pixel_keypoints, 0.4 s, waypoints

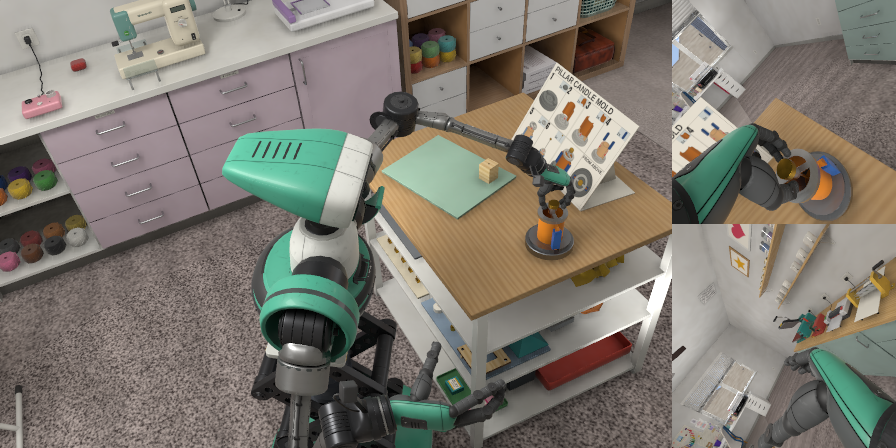R 205 227 988, 66 -63 42, 74 41 -53, 96, tips 15 -12 123, 21 106 124, 4 106 125, -13 107 122, -28 104 102. L 605 -56 1740, 13 73 67, -99 16 3, 34, tips 15 -22 124, 24 -71 125, 6 -71 126, -10 -40 66, -21 -39 60. Base. Camera 1369, -14 -73 -67

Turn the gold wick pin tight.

R583799500598684500660743500t500500500 L721418500709471500724467500t500495500i500506500m500508500r500500499l500500499 B500500499
